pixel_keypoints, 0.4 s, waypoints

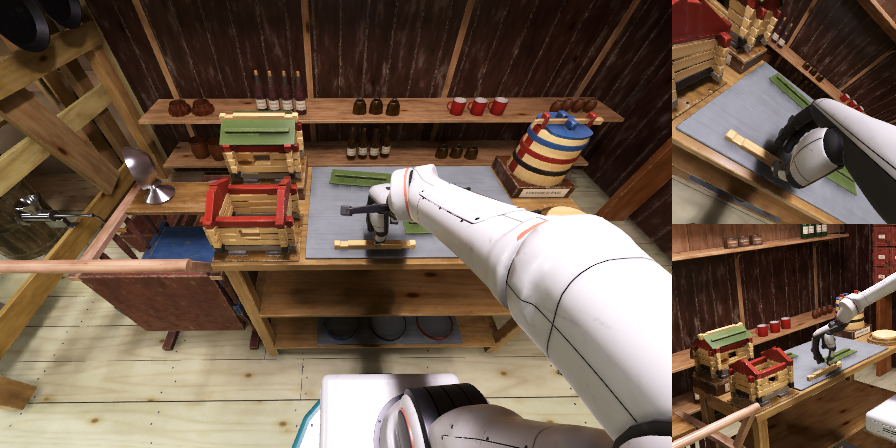R 107 23 734, -1 67 74, -1 -74 67, 26, tips 21 43 177, 34 90 178, 9 90 178, -14 57 94, -30 56 84. Base. Camera 634, 0 -67 -74

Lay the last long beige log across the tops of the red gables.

R542480545538537537537514542t500500500m500501500r500500500l500500500 B500500500
